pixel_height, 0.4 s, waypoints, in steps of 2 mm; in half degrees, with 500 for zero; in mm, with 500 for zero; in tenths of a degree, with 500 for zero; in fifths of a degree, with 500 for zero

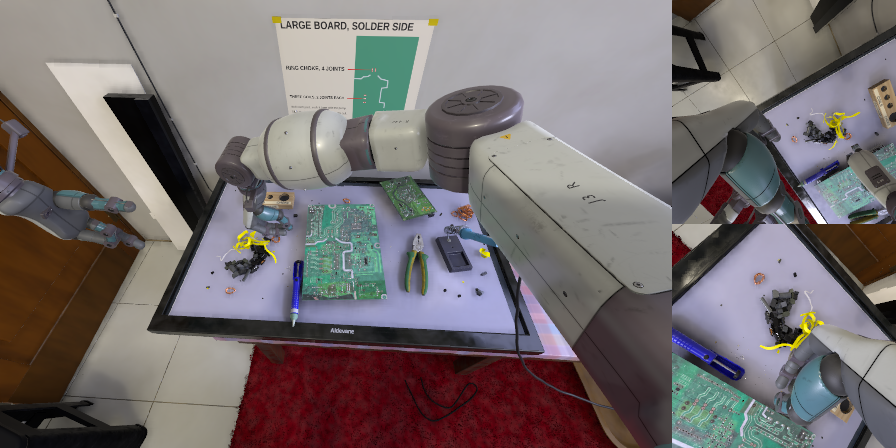R -149 613 470, 65 75 12, -76 65 2, 7, tips 22 46 151, 30 71 153, 6 75 153. L -420 433 332, 92 40 1, 40 -92 0, 83, tips 21 14 152, 22 -125 154, 8 -54 93. Base. Head 0 52. Camera 1314, 0 78 62, 100 0 0

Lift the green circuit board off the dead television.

R290230350492494466514t499491502i501507502m500503501 L130227441500500500501t500500500i500496499m500500500
